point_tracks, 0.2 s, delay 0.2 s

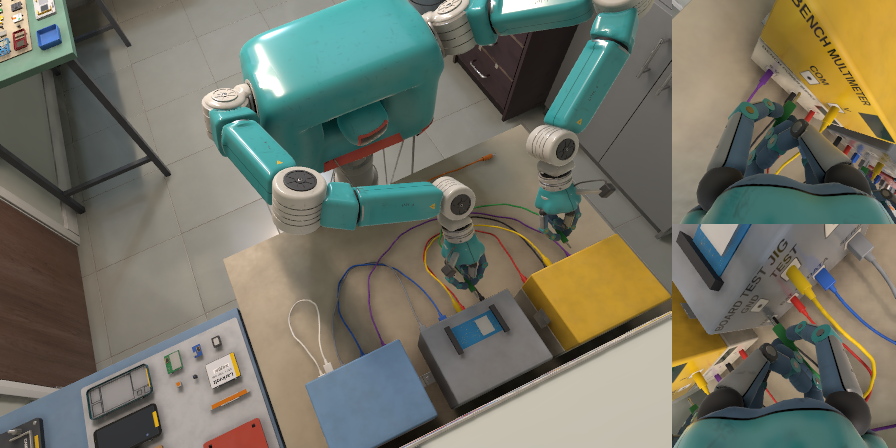R 286 125 930, 32 81 49, -26 -42 87, 0, tips 0 24 80, 12 0 121, 0 -5 97, -7 0 120. L 485 22 940, 33 81 48, 26 41 -87, 0, tips 0 -24 79, 10 0 121, 0 5 97, -9 0 121. Base. Camera 1021, -13 -44 -89
0: (458.8, 236.4, 0.872)
1: (471.4, 283.9, 0.921)
2: (466.5, 278.9, 0.939)
3: (0.000, 0.024, 0.080)
4: (0.012, 0.000, 0.121)
5: (0.000, -0.005, 0.097)
6: (-0.007, 0.000, 0.120)
10: (555.2, 185.7, 0.882)
11: (563.6, 235.3, 0.931)
12: (556.9, 231.3, 0.948)
13: (0.000, -0.024, 0.079)
14: (0.010, 0.000, 0.121)
15: (0.000, 0.005, 0.097)
16: (-0.009, 0.000, 0.121)
base: (0.000, 0.000, 0.000)

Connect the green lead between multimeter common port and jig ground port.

0: (460.1, 238.6, 0.871)
1: (473.0, 286.1, 0.920)
2: (468.0, 281.1, 0.938)
3: (0.000, 0.024, 0.085)
4: (-0.002, 0.000, 0.113)
5: (0.000, -0.012, 0.085)
6: (0.006, 0.000, 0.111)
10: (556.7, 187.7, 0.881)
11: (564.9, 237.4, 0.929)
12: (558.3, 233.4, 0.947)
13: (0.000, -0.024, 0.085)
14: (-0.005, 0.000, 0.112)
15: (0.000, 0.012, 0.085)
16: (0.005, 0.000, 0.112)
